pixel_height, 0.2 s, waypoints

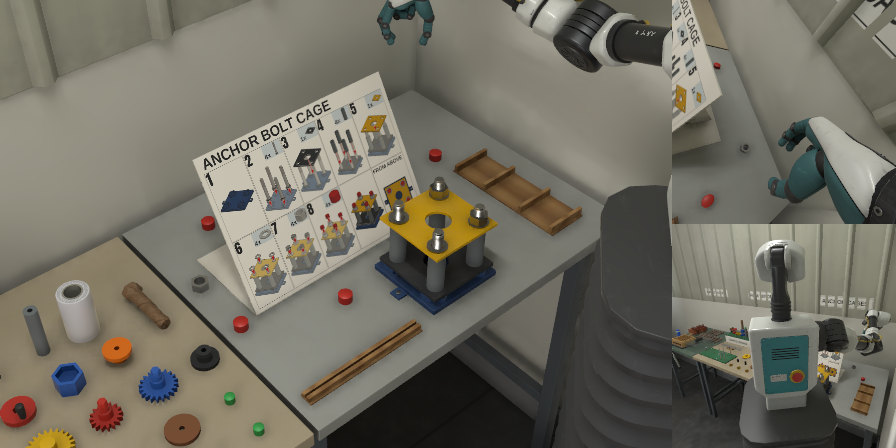R 122 973 1672, 0 100 0, -98 0 21, 48, tips 14 15 124, 24 78 125, 6 79 125, -10 40 66, -21 39 60. Base. Camera 1237, -1 66 75, 100 2 0

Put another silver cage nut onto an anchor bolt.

R405037264500500500499t500500500i500500500r500500500l500500500 B508466542
